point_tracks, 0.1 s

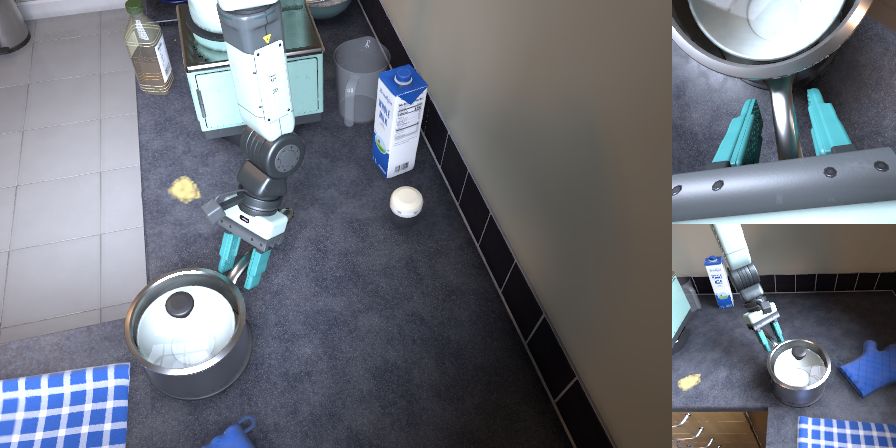R -157 78 932, -29 85 44, -82 -46 34, 46. Camera 884, 1 -60 -80
0: (255.4, 207.1, 0.879)
1: (254.2, 280.4, 0.920)
2: (223.5, 260.9, 0.943)

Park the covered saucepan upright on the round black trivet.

0: (258.3, 186.1, 0.856)
1: (256.7, 262.1, 0.898)
2: (225.3, 242.6, 0.920)
